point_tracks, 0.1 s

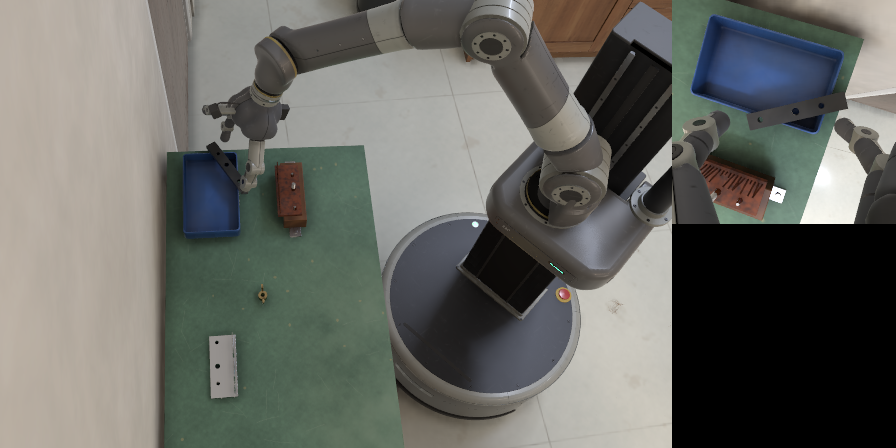R -208 -137 1505, -40 60 69, -36 -80 49, 115, tips 0 -71 176, 30 125 157, 0 67 178, -30 125 157. Base. Camera 2207, 8 -45 -89
0: (253.5, 115.9, 1.422)
1: (244.3, 181.8, 1.472)
2: (225.5, 132.7, 1.538)
3: (0.000, -0.071, 0.176)
4: (0.030, 0.125, 0.157)
5: (0.000, 0.067, 0.178)
6: (-0.030, 0.125, 0.157)
base: (0.000, 0.000, 0.000)

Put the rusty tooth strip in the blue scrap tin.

0: (259.2, 118.5, 1.406)
1: (243.4, 180.7, 1.459)
2: (242.9, 137.2, 1.530)
3: (0.000, -0.066, 0.176)
4: (0.030, 0.124, 0.158)
5: (0.000, 0.055, 0.178)
6: (-0.030, 0.124, 0.157)
